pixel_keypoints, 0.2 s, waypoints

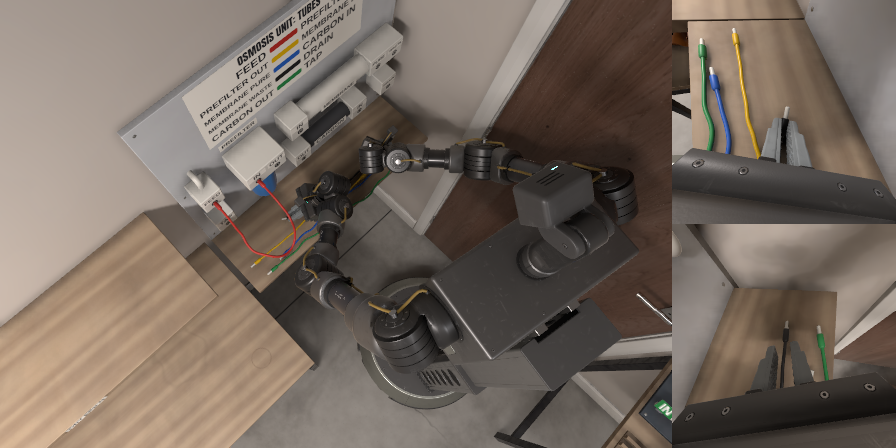R 162 -264 1567, 29 -36 89, 90 41 -12, 19. L -142 -26 1524, -66 42 62, -31 -91 29, 9. Base. Camera 2321, 1 -31 -95

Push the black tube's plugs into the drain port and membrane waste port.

R540391502542375502553382502 L478463503453478505457498502 B500500500
